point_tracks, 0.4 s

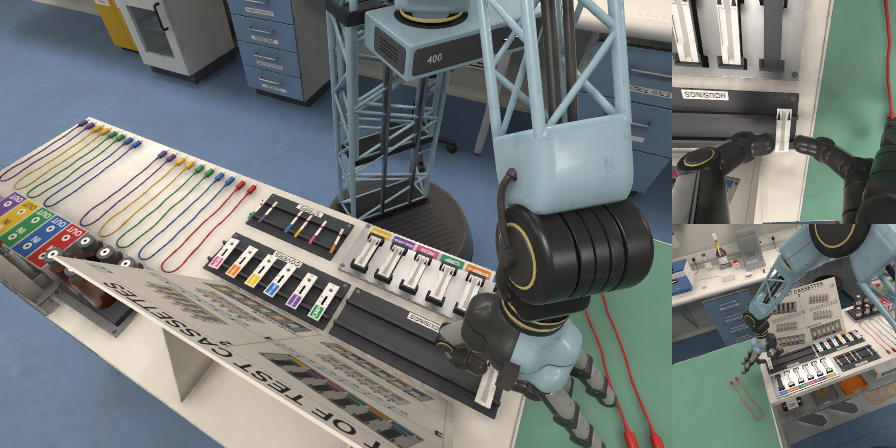R 211 204 507, 10 67 74, 87 31 -39, 21, tips 0 -23 158, 30 125 157, 0 21 161, -30 119 162. Camera 565, -5 -65 -75
0: (515.2, 334.5, 0.418)
1: (477.2, 368.1, 0.515)
2: (508.6, 382.3, 0.499)
3: (0.000, -0.023, 0.158)
4: (0.030, 0.125, 0.157)
5: (0.000, 0.021, 0.161)
6: (-0.030, 0.119, 0.162)

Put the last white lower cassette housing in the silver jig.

0: (514.2, 335.4, 0.421)
1: (476.7, 369.4, 0.517)
2: (507.9, 383.5, 0.500)
6: (-0.030, 0.124, 0.156)
